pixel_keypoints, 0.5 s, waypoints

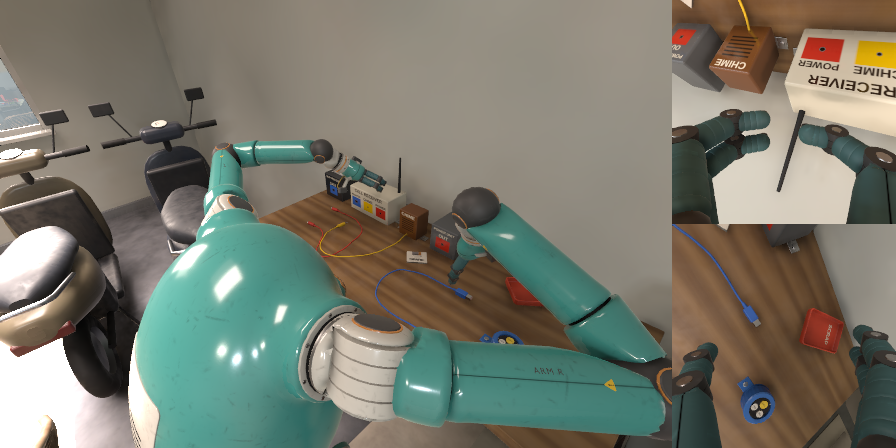R 328 87 684, 41 48 77, 84 -53 -12, 126, tips 0 -75 146, 12 74 147, -12 74 147. L 144 -124 1020, 80 40 44, -38 -22 90, 24, tips 0 21 130, 12 -20 131, -12 -20 131. Base. Camera 622, -8 -83 -55

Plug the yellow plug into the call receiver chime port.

R641521500 L509434524518471536526479532t500499501i500500500m500500500
